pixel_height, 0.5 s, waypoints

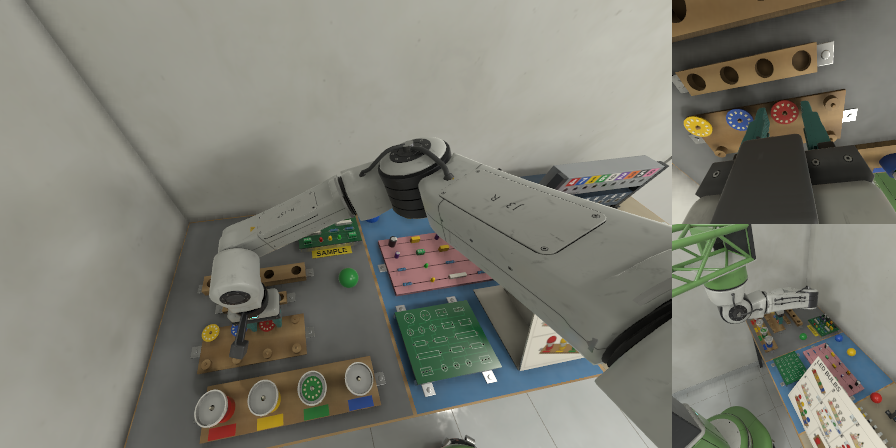R -166 590 186, 0 100 0, 99 0 16, 47. Base. Camera 616, 0 77 64, 100 0 0

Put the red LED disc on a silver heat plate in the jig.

R265321027500500500488
